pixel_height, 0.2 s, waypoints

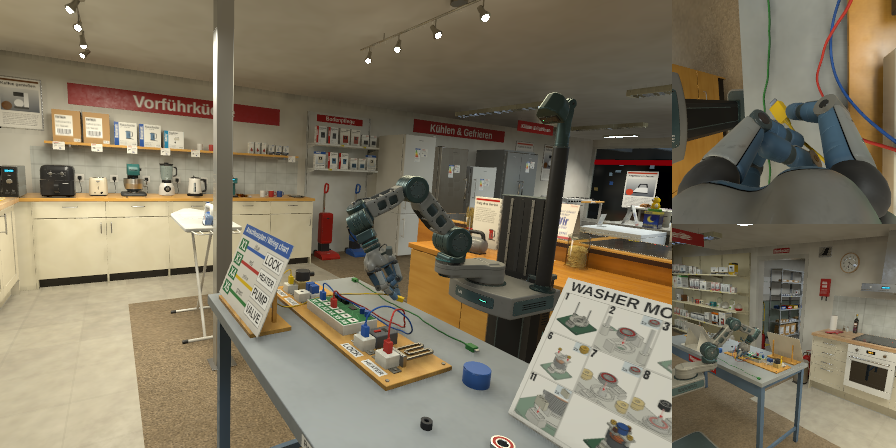R 211 394 1179, 48 84 -25, -79 54 30, 0, tips 0 21 129, 17 0 155, 0 -19 96, -17 0 155. Base. Camera 467, 1 15 99, 100 -5 0

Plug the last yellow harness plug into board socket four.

R393283108499488525500t500508492i481500489m500495502r519500489 B500500500
